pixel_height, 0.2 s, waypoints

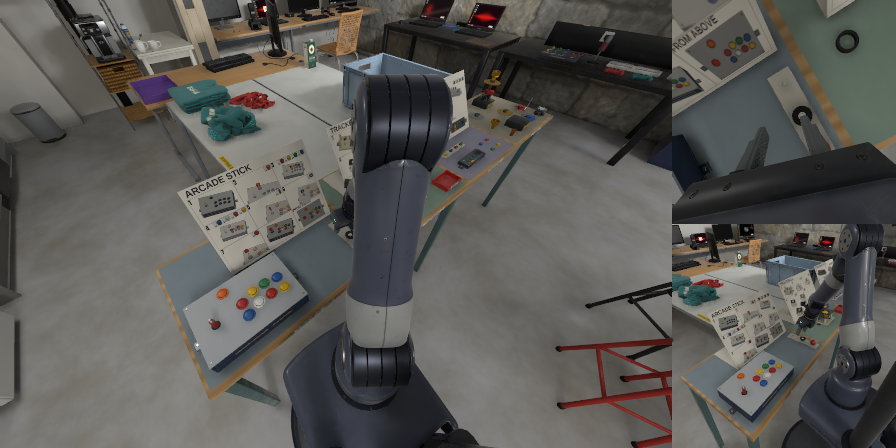R 29 621 510, -15 95 29, 89 1 46, 47. Camera 711, 0 77 64, 100 0 0

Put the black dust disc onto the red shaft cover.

R349226070500507499500
